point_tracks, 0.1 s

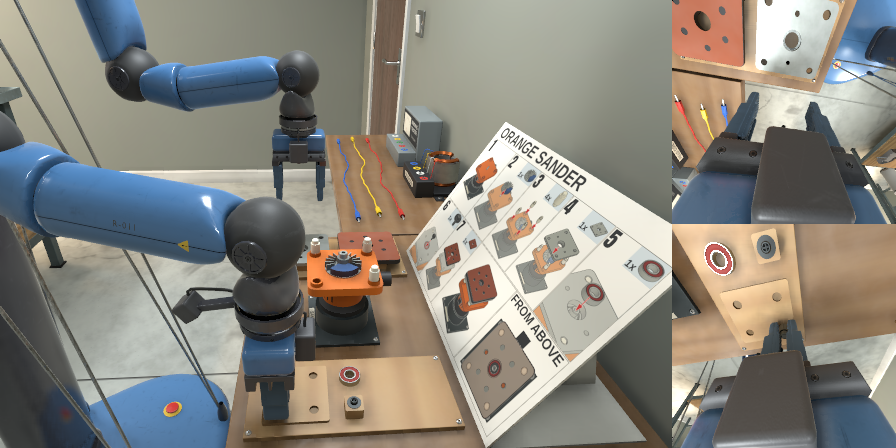R -70 209 495, -2 88 47, 6 47 -88, 12. L -71 -61 828, -2 88 47, -100 1 -7, 68. Base. Camera 443, 2 -88 -47
0: (270.0, 321.9, 0.438)
1: (276.5, 388.9, 0.510)
2: (274.8, 412.0, 0.481)
10: (297.6, 132.2, 0.771)
11: (276.3, 192.2, 0.824)
12: (321.1, 191.9, 0.831)
base: (0.000, 0.000, 0.000)

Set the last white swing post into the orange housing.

0: (270.2, 301.5, 0.429)
1: (276.1, 376.7, 0.495)
2: (275.8, 390.8, 0.477)
10: (297.7, 132.2, 0.771)
11: (276.3, 192.3, 0.824)
12: (321.2, 191.9, 0.831)
